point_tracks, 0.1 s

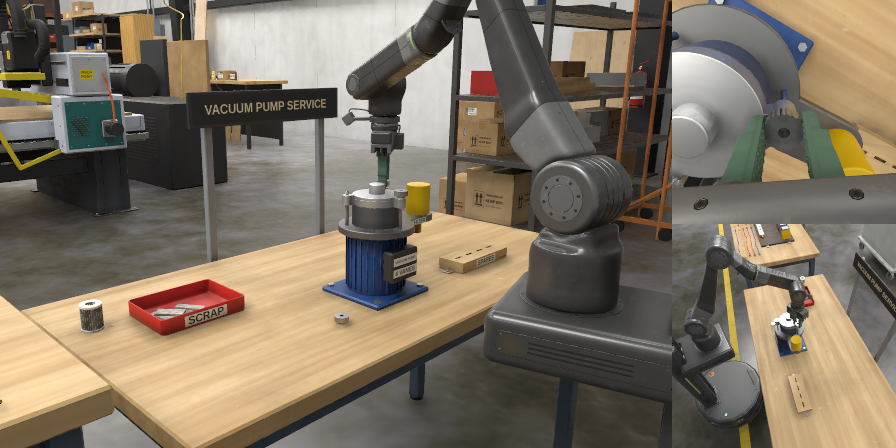R 112 -101 1446, 0 97 25, 21 -24 95, 27. Base. Camera 514, 0 -97 -25
0: (383.5, 129.0, 1.416)
1: (381.0, 181.9, 1.424)
2: (383.7, 178.4, 1.469)
base: (0.000, 0.000, 0.000)

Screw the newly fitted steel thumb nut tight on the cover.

0: (383.3, 129.3, 1.417)
1: (377.4, 181.6, 1.432)
2: (387.0, 179.3, 1.461)
